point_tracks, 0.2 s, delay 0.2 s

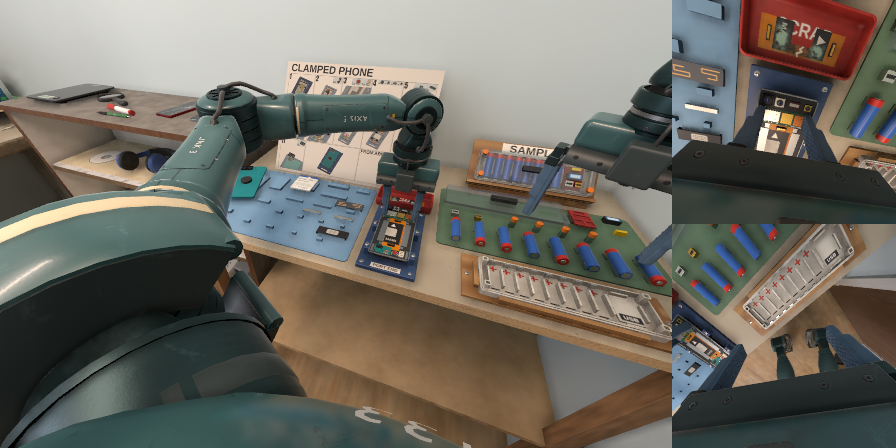R 309 3 321, 0 77 64, 67 48 -57, 110. L 139 -28 565, 1 76 65, 94 22 -26, 52. Base. Head 48 40. Camera 384, 0 -77 -64
0: (663.6, 128.2, 0.244)
1: (527.4, 202.4, 0.358)
2: (656.7, 253.9, 0.284)
10: (408.9, 159.5, 0.487)
11: (415.8, 213.6, 0.556)
12: (382.8, 206.9, 0.574)
base: (0.000, 0.000, 0.000)
head: (0.839, 0.699)

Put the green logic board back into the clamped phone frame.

0: (663.6, 128.3, 0.244)
1: (527.4, 202.5, 0.358)
2: (656.7, 253.9, 0.284)
10: (409.1, 159.3, 0.487)
11: (419.5, 214.2, 0.553)
12: (379.5, 206.1, 0.576)
